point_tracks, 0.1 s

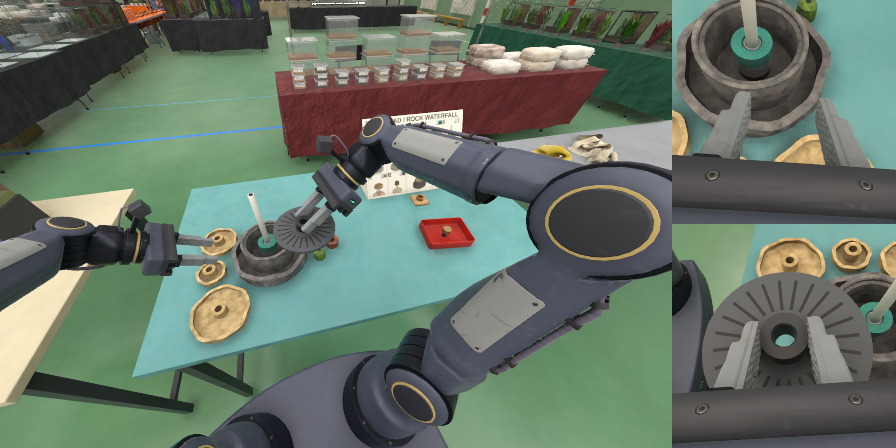R -67 -8 480, -69 67 25, -42 -66 62, 34. L -302 64 533, 66 15 74, 51 63 -59, 49. Base. Head -21 47. Camera 606, 0 -68 -73
0: (343.2, 178.9, 0.450)
1: (308.2, 228.0, 0.464)
2: (299.8, 211.4, 0.497)
10: (143.3, 246.3, 0.445)
11: (211.1, 260.4, 0.513)
12: (205.9, 240.1, 0.554)
base: (0.000, 0.000, 0.000)
head: (-0.375, 0.820)

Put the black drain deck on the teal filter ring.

0: (330.0, 159.9, 0.431)
1: (291.1, 207.8, 0.452)
2: (286.8, 194.0, 0.482)
10: (140.8, 265.9, 0.452)
11: (207.4, 279.7, 0.517)
12: (203.9, 257.1, 0.559)
